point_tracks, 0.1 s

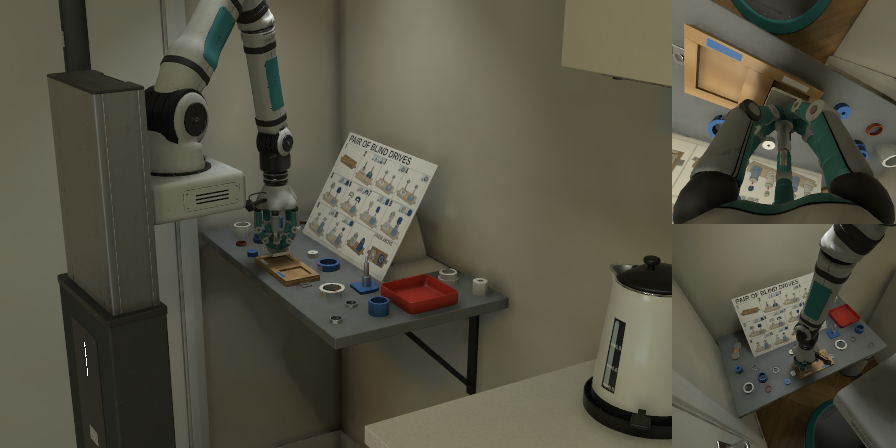R -143 44 2226, 1 95 31, 0 -31 95, 16, tips 0 -15 147, 14 -5 146, 10 13 146, -10 14 147, -16 -5 146. Base. Camera 792, -1 -95 -31
0: (275.2, 193.8, 2.188)
1: (276.1, 243.5, 2.209)
2: (277.0, 238.6, 2.243)
3: (0.000, -0.015, 0.147)
4: (0.014, -0.005, 0.146)
5: (0.010, 0.013, 0.146)
6: (-0.010, 0.014, 0.147)
7: (-0.016, -0.005, 0.146)
base: (0.000, 0.000, 0.000)

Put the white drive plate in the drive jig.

0: (275.2, 193.7, 2.188)
1: (276.3, 242.3, 2.216)
2: (276.8, 239.4, 2.236)
3: (0.000, 0.002, 0.137)
4: (-0.005, 0.001, 0.134)
5: (-0.005, -0.006, 0.132)
6: (0.003, -0.007, 0.132)
7: (0.006, 0.002, 0.132)
